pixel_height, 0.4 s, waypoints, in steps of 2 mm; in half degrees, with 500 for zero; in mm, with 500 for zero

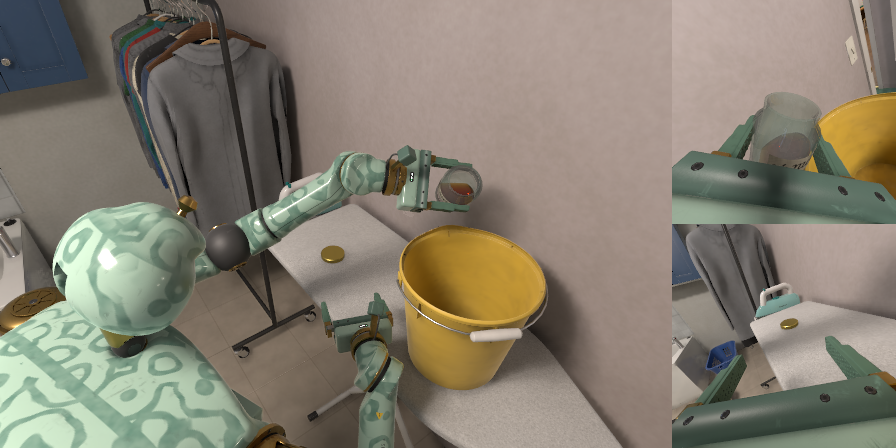R 13 666 619, -20 17 96, 98 1 21, 110. L 231 400 663, 99 17 -3, -14 71 -69, 70. Camera 1576, -2 59 81, 100 3 0

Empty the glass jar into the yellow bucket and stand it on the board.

R350303455 L462187588500500500490
